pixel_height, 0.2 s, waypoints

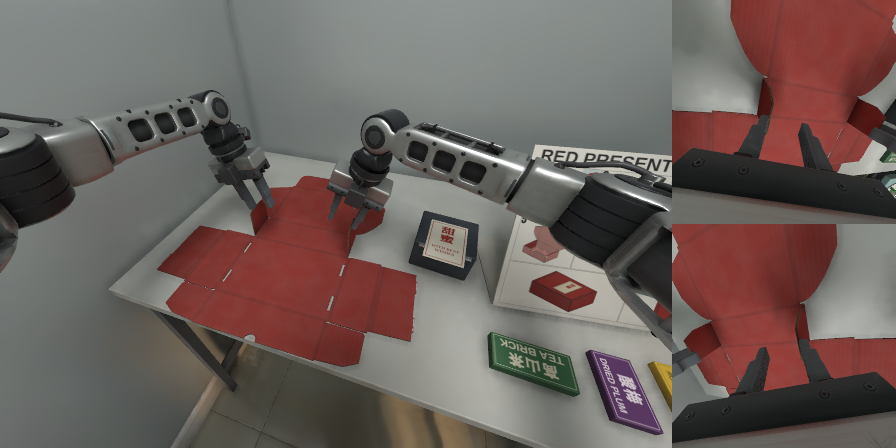R 17 374 417, -29 95 10, 92 30 -26, 43. L -175 374 472, 28 96 -8, 92 -29 -27, 43. Base. Head 3 43. Camera 468, 0 68 73, 100 0 0

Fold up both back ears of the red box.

R334225065501500506502 L269212065497500494502 B500500500
